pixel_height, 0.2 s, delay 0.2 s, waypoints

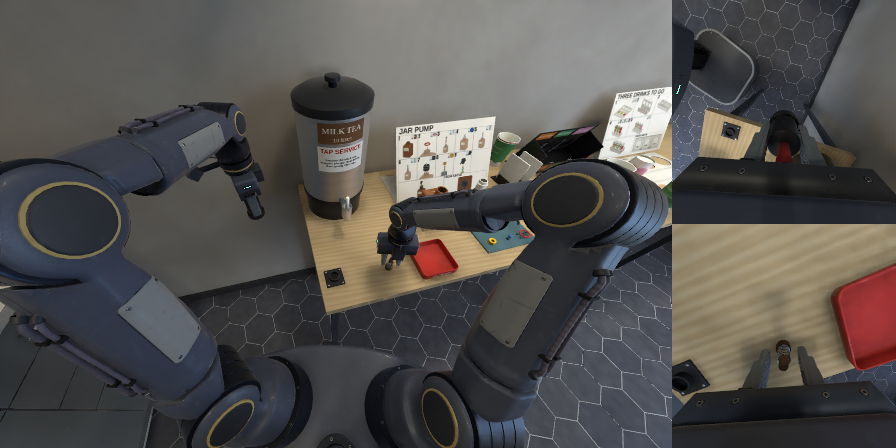R 176 628 371, 1 100 0, 100 -1 -6, 37. L -218 424 419, 0 100 0, -49 0 87, 36. Base. Camera 671, 0 77 64, 100 0 0

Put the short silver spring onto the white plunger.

R390260040500500501475 L253205247500500500490 B500500500
